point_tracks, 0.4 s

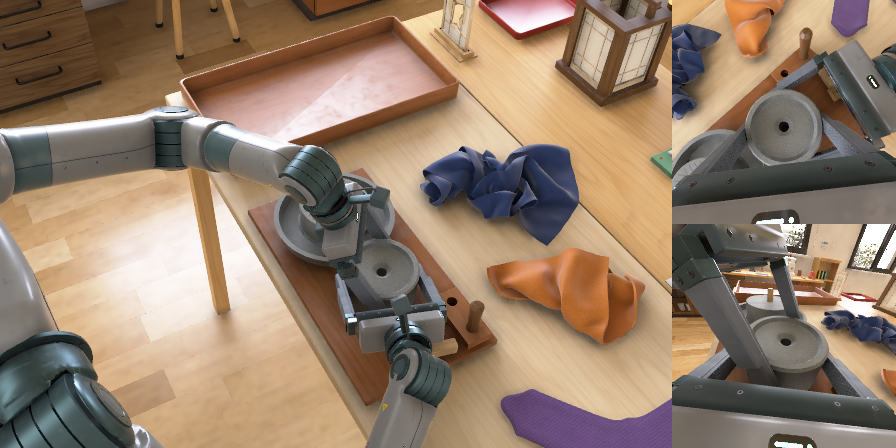R 74 91 1341, -17 -49 86, 98 -12 13, 125. L 77 85 1323, 44 60 67, -11 77 -62, 125. Camera 1115, 0 -66 -75
0: (395.7, 318.6, 1.239)
1: (336.6, 282.1, 1.332)
2: (420.1, 271.3, 1.351)
10: (350.5, 231.2, 1.243)
11: (377.8, 310.4, 1.278)
12: (384.0, 239.8, 1.368)

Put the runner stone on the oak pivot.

0: (396.3, 311.8, 1.223)
1: (341.7, 277.4, 1.320)
2: (416.7, 267.2, 1.336)
10: (348.6, 223.2, 1.234)
11: (378.6, 299.9, 1.268)
12: (384.0, 238.6, 1.352)
